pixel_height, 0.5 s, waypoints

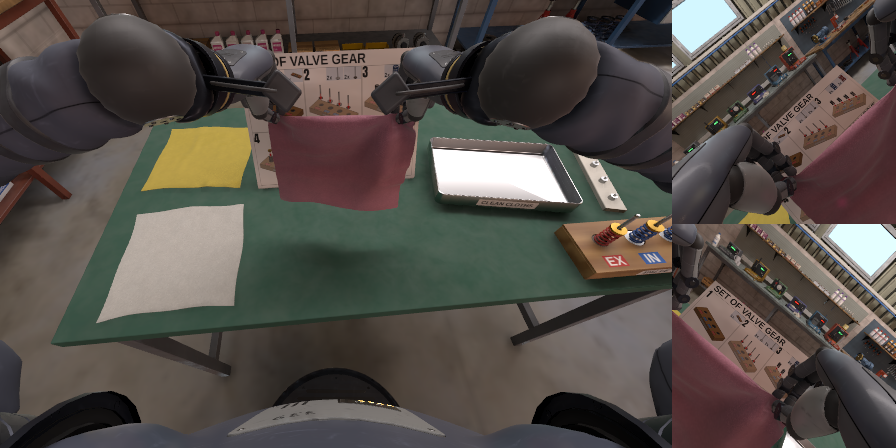R 100 243 374, -8 92 39, -18 -39 90, 0, tips 17 43 122, 22 57 126, 4 52 124, -12 50 122, -28 52 109. L -95 244 377, 9 92 38, -20 39 -90, 0, tips 16 -42 123, 22 -56 126, 4 -53 124, -12 -49 122, -27 -51 110. Base. Head 0 55. Camera 539, 0 82 57, 100 0 0

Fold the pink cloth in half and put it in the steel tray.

R402105308501499500500t500510496i499489496m500498499r500501500l500501500 L271105307502499500500t501488495i498511496m500502499r500500500l500500500 E501500
